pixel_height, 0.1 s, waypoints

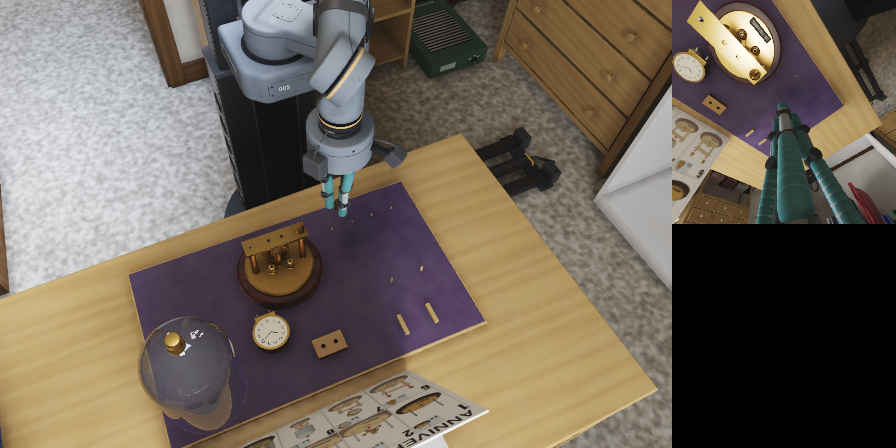R 8 795 560, 0 100 -1, -40 0 92, 16. Base. Camera 975, 0 84 54, 100 0 0

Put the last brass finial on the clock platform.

R321203191500474500484 B500500500
